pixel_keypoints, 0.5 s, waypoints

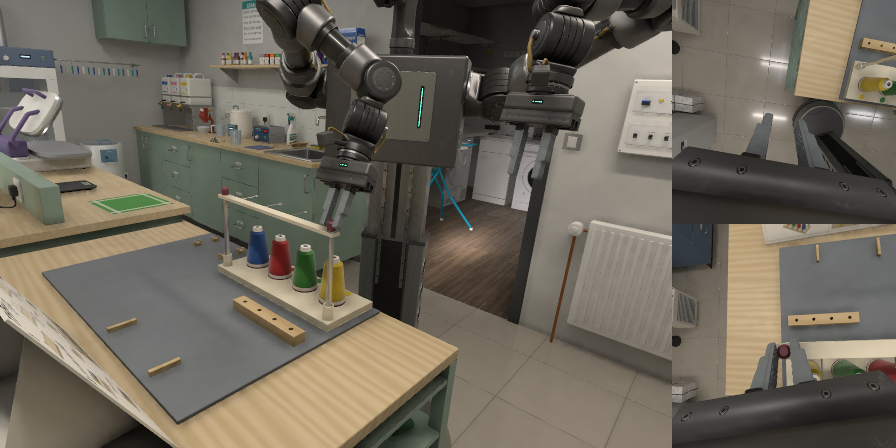R -8 -5 811, -31 94 -14, -83 -20 51, 17. L 316 -90 709, -20 97 16, -67 -25 70, 30. Base. Camera 476, 4 -95 -30

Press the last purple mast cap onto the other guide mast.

R514413502499501507490498497 L707309500673414500702421500 B500500500
